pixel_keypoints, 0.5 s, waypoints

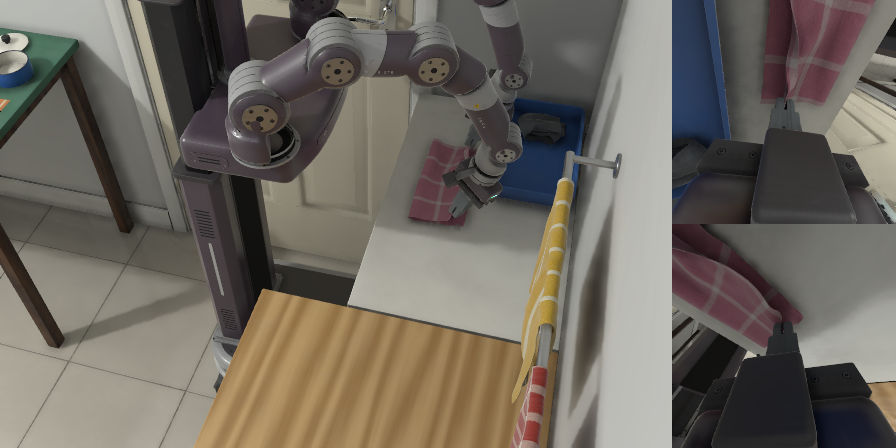R 263 -32 1652, -28 56 78, 58 75 -33, 2. L 317 -198 1795, -28 56 78, -92 -39 -5, 2. Base. Camera 2070, -4 -66 -75

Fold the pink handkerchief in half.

R650438506621479506628493505 L663330506631375505645386506 B500500500
